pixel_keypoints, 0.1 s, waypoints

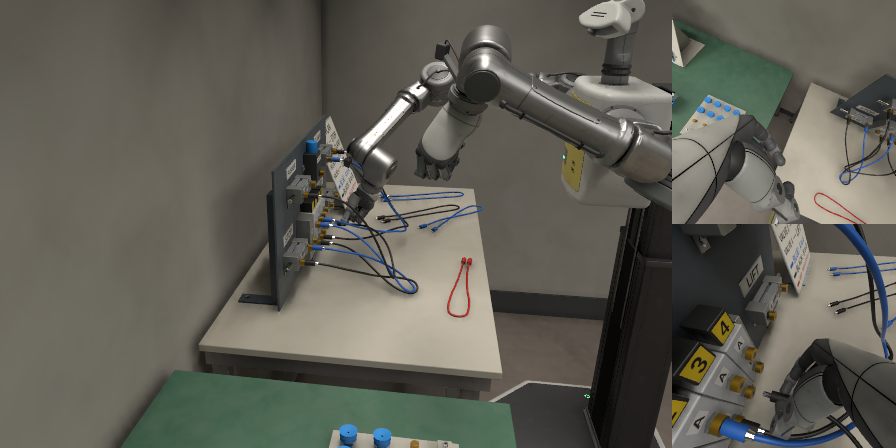R 20 3 1755, -55 83 6, 19 5 98, 0, tips 18 38 121, 19 60 123, 7 48 68, -11 47 60. L 193 -110 1069, 25 36 90, 67 -73 10, 13, tips 16 -31 122, 18 -71 123, 7 -47 80, -11 -43 71. Base. Camera 759, 0 -93 -37

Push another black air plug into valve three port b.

R526456506503506501505506506t504527487i506475482m500500500r500500500 L599359499612398500599420499t500500500i500500500m500501500r500500500 B500501500
